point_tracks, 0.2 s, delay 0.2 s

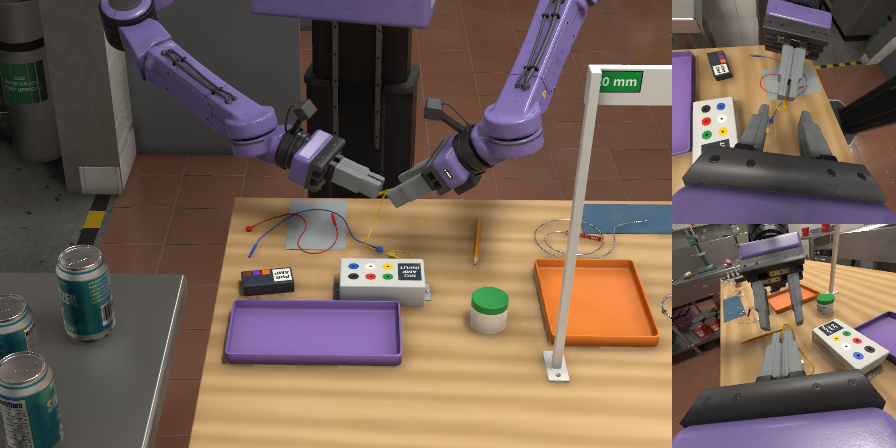R 57 -59 1711, 89 41 -18, -39 50 -78, 4. L 102 -54 1692, -70 39 60, 39 -50 78, 42. Camera 979, 0 -84 -54
0: (302.8, 153.1, 1.733)
1: (375.3, 181.0, 1.721)
2: (369.6, 188.4, 1.702)
10: (464.0, 153.8, 1.620)
11: (409.7, 177.7, 1.716)
12: (395.7, 197.2, 1.668)

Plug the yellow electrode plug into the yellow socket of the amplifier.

0: (302.8, 152.7, 1.732)
1: (375.5, 180.4, 1.721)
2: (369.5, 188.2, 1.701)
10: (451.7, 155.8, 1.631)
11: (400.5, 182.5, 1.727)
12: (386.3, 201.8, 1.679)
